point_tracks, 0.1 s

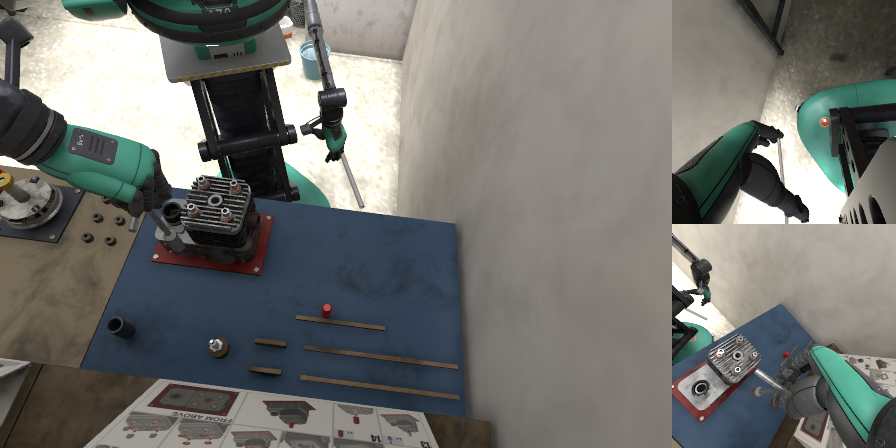R -260 -34 484, -20 49 85, 97 -1 23, 3, tips 15 36 124, 23 54 125, 7 53 125, -10 42 57, -22 41 52. L -55 -252 1150, -49 -7 87, -57 -73 -37, 96, tips 15 12 123, 21 -106 124, 4 -106 125, -13 -107 122, -28 -104 102. Base. Camera 1522, 6 -48 -87
0: (109.9, 135.1, 0.381)
1: (130.4, 197.4, 0.481)
2: (149.0, 197.5, 0.486)
3: (0.015, 0.036, 0.124)
4: (0.023, 0.054, 0.125)
5: (0.007, 0.053, 0.125)
6: (-0.010, 0.042, 0.057)
7: (-0.022, 0.041, 0.052)
10: (336.1, 138.4, 1.045)
11: (306.6, 128.3, 1.128)
12: (328.1, 158.2, 1.171)
13: (0.015, 0.012, 0.123)
14: (0.021, -0.106, 0.124)
15: (0.004, -0.106, 0.125)
16: (-0.013, -0.107, 0.122)
17: (-0.028, -0.104, 0.102)
base: (0.000, 0.000, 0.000)

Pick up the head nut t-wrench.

0: (140.9, 100.4, 0.377)
1: (156.2, 171.1, 0.476)
2: (172.6, 170.9, 0.481)
3: (0.016, 0.042, 0.123)
4: (0.023, 0.051, 0.124)
5: (0.006, 0.050, 0.124)
6: (-0.011, 0.043, 0.057)
7: (-0.021, 0.041, 0.053)
10: (336.0, 138.4, 1.045)
11: (306.6, 128.3, 1.128)
12: (328.0, 158.1, 1.171)
